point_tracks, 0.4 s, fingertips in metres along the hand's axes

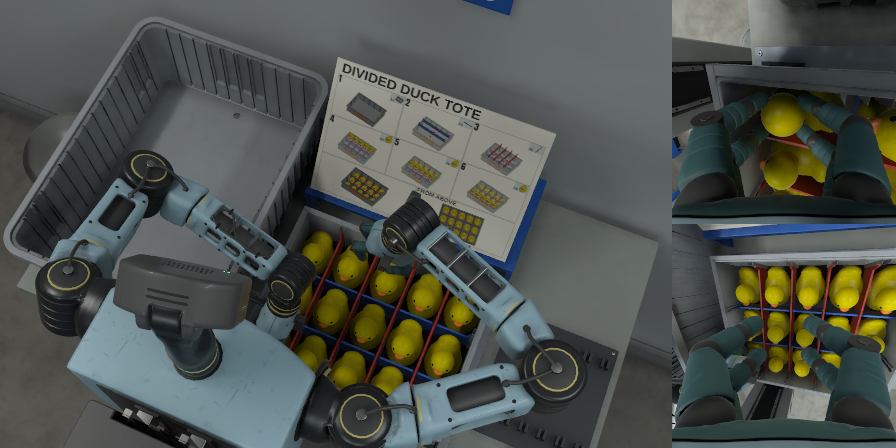R 80 53 1565, -17 23 96, 90 43 5, 37, tips 19 -27 131, 19 27 131, -19 26 131, -19 -27 131. L -129 230 1690, -24 62 75, 37 -66 66, 26, tips 19 20 130, 19 -23 131, -19 -23 131, -19 21 131. Base. Camera 1699, -1 -41 -91
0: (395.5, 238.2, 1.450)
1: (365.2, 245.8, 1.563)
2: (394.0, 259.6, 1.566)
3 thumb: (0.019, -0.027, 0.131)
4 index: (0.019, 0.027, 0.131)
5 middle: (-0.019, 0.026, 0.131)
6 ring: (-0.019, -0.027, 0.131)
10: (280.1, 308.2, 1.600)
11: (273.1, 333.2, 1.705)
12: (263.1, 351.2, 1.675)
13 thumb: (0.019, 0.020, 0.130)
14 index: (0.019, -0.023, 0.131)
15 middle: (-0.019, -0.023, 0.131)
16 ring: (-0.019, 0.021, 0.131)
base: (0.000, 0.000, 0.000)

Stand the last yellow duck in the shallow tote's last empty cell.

0: (395.4, 238.1, 1.450)
1: (365.3, 245.8, 1.563)
2: (394.0, 259.5, 1.566)
4 index: (0.019, 0.026, 0.131)
6 ring: (-0.019, -0.026, 0.131)
10: (281.3, 304.0, 1.589)
11: (275.1, 327.8, 1.697)
12: (263.3, 349.0, 1.661)
13 thumb: (0.019, 0.025, 0.130)
14 index: (0.019, -0.026, 0.131)
15 middle: (-0.019, -0.026, 0.131)
16 ring: (-0.019, 0.026, 0.131)
